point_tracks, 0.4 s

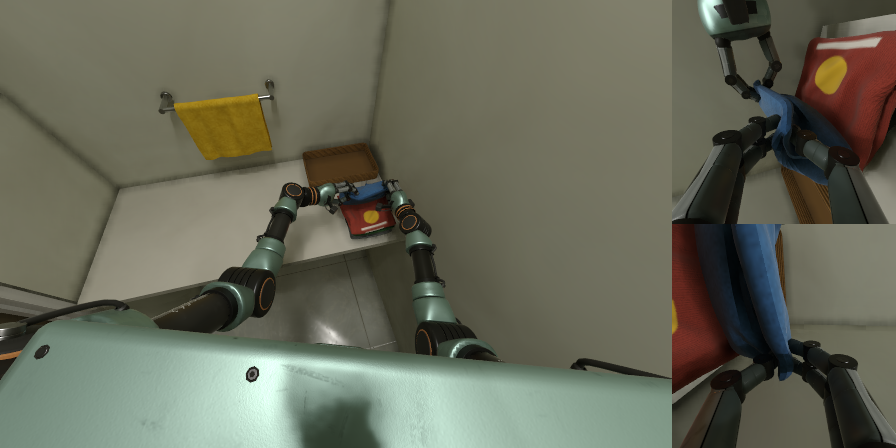R 189 -136 830, -18 -63 76, -5 -76 -65, 2, tips 0 -9 146, 12 10 147, -12 9 147. L 59 -110 813, 84 -13 53, -34 63 69, 3, tips 0 10 146, 12 -10 148, -12 -9 148. Base. Head 5 57. Camera 790, 0 -54 -84
0: (398.8, 204.7, 0.739)
1: (385.8, 188.8, 0.836)
2: (386.3, 183.8, 0.823)
3: (0.000, -0.009, 0.146)
4: (0.012, 0.010, 0.147)
5: (-0.012, 0.009, 0.147)
10: (322.5, 194.5, 0.750)
11: (350.0, 194.9, 0.821)
12: (352.4, 190.3, 0.806)
13: (0.000, 0.010, 0.146)
14: (0.012, -0.010, 0.148)
15: (-0.012, -0.009, 0.148)
base: (0.000, 0.000, 0.000)
head: (0.087, 0.995)

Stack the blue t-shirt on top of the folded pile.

0: (400.2, 214.7, 0.743)
1: (387.3, 198.9, 0.844)
2: (387.8, 194.2, 0.831)
3: (0.000, 0.022, 0.126)
4: (0.012, -0.015, 0.134)
5: (-0.012, -0.017, 0.133)
10: (323.9, 204.0, 0.760)
11: (351.6, 205.0, 0.828)
12: (353.9, 201.2, 0.814)
13: (0.000, -0.021, 0.126)
14: (0.012, 0.017, 0.133)
15: (-0.012, 0.018, 0.133)
